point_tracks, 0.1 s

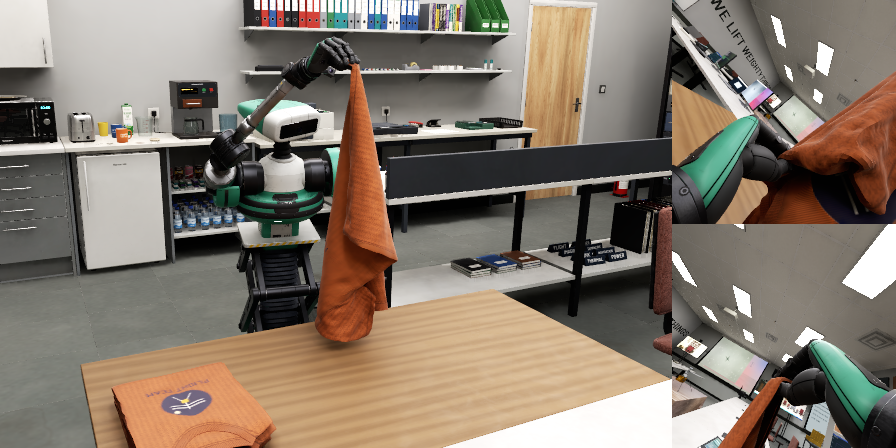R 44 -411 1639, 63 48 -61, 21 -86 -46, 0, tips 15 38 125, 22 51 126, 3 51 126, -12 46 122, -27 49 109. L 91 131 1872, 2 11 -99, -96 27 1, 0, tips 16 -39 125, 22 -50 126, 5 -47 126, -12 -47 122, -28 -88 110. Base. Camera 819, 1 -97 -26
0: (322.9, 46.4, 1.712)
1: (351.4, 65.1, 1.644)
2: (353.1, 57.4, 1.634)
3: (0.015, 0.038, 0.125)
4: (0.022, 0.051, 0.126)
5: (0.003, 0.051, 0.126)
6: (-0.012, 0.046, 0.122)
7: (-0.027, 0.049, 0.109)
10: (363.6, 261.1, 1.991)
11: (362.9, 269.0, 1.872)
12: (369.5, 267.2, 1.872)
13: (0.016, -0.039, 0.125)
14: (0.022, -0.050, 0.126)
15: (0.005, -0.047, 0.126)
16: (-0.012, -0.047, 0.122)
17: (-0.028, -0.088, 0.110)
base: (0.000, 0.000, 0.000)

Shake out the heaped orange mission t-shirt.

0: (321.1, 47.0, 1.710)
1: (349.5, 65.7, 1.642)
2: (351.3, 58.0, 1.633)
3: (0.020, 0.078, 0.104)
4: (0.019, 0.027, 0.114)
5: (0.005, 0.039, 0.120)
7: (-0.027, 0.050, 0.109)
10: (365.1, 258.3, 1.990)
11: (364.4, 266.6, 1.871)
12: (371.0, 264.6, 1.870)
13: (0.020, -0.077, 0.105)
14: (0.018, -0.030, 0.115)
15: (0.005, -0.037, 0.120)
